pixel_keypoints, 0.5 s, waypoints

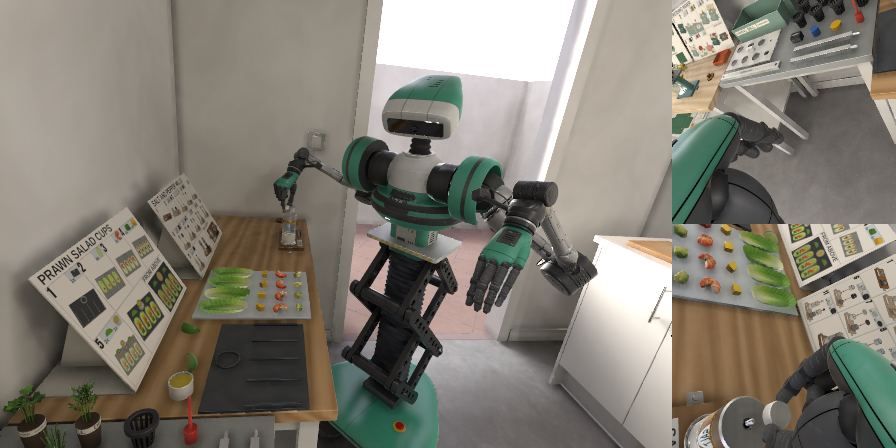R -203 -76 1450, -10 94 33, -49 24 -84, 10, tips 15 29 124, 15 64 125, 6 44 65, -10 42 57, -22 41 52. L 298 136 709, -10 94 33, 68 -18 71, 96, tips 15 12 123, 21 -106 124, 4 -106 125, -13 -107 122, -28 -104 102. Base. Camera 1397, 10 -94 -33

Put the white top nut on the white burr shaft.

R456430503455473499453474506t500506499i501494498m500500500r500500500l501499500 L661517500 B500500500
